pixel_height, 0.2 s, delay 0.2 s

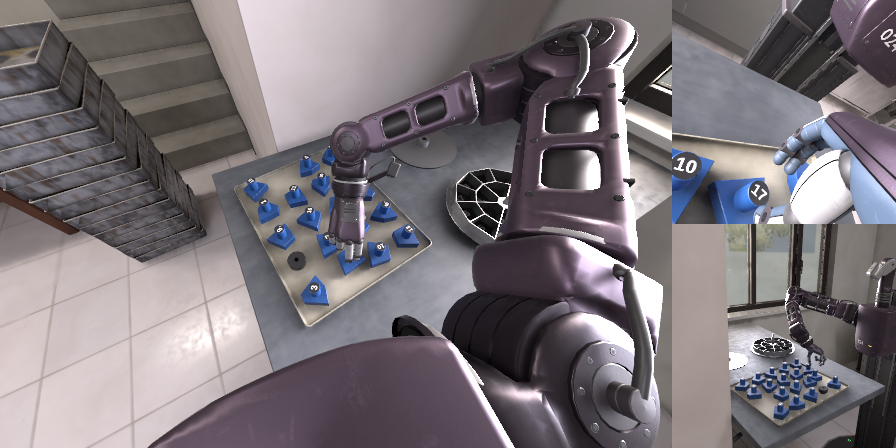R 33 417 214, 0 100 -1, -6 -1 -100, 37, tips 13 14 104, 20 64 105, 5 64 105, -8 33 55, -18 33 50. Base. Head -20 57. Camera 510, 0 84 54, 100 0 0

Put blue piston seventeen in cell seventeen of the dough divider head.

R350250063500500500492t500506500i500496500m500497500r500500499l500500499 B500500500
